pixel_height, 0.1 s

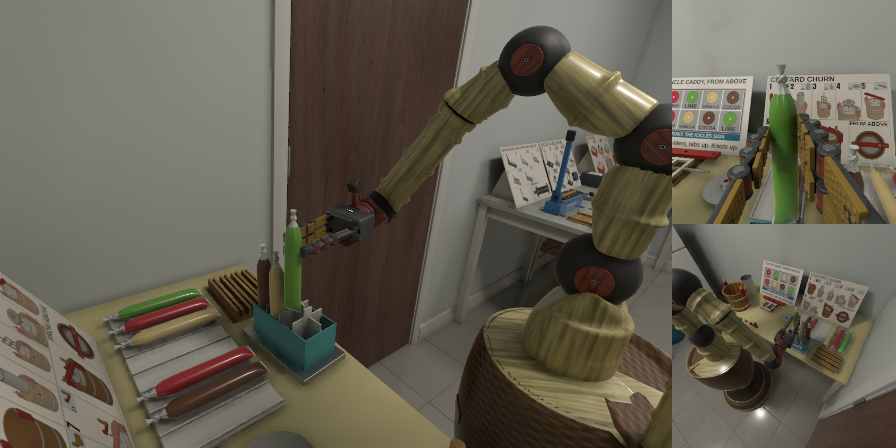R -44 298 627, -62 4 -78, -78 -1 62, 29. Base. Camera 540, 3 37 93, 100 -7 0

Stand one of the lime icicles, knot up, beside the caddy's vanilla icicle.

R300246239500502500471 B500500500
